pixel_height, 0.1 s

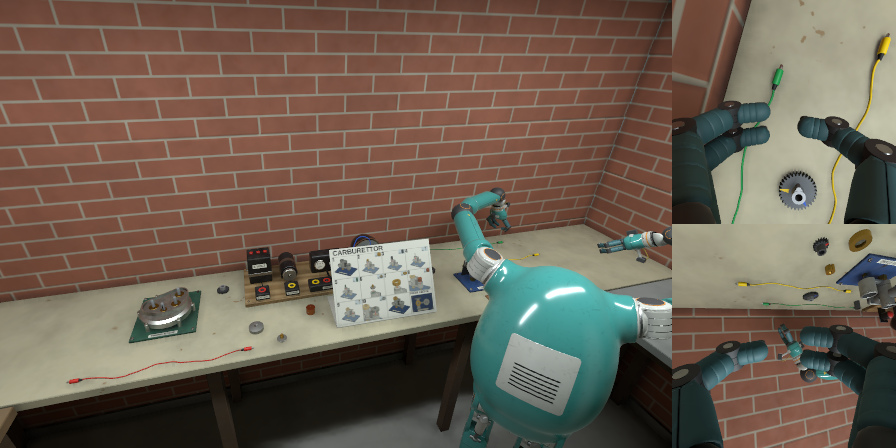R 1105 730 1220, -46 59 66, -84 -5 -54, 26, tips 0 -22 129, 12 21 130, -12 21 130. L 875 854 1608, 35 91 22, 48 2 -88, 22, tips 0 20 129, 12 -19 130, -12 -20 130. Base. Camera 971, 0 46 89, 100 -1 0

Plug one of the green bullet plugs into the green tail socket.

R600246241t500500500m500500500 L496230090513513497501t500500500i500500500m500500500 B500500500
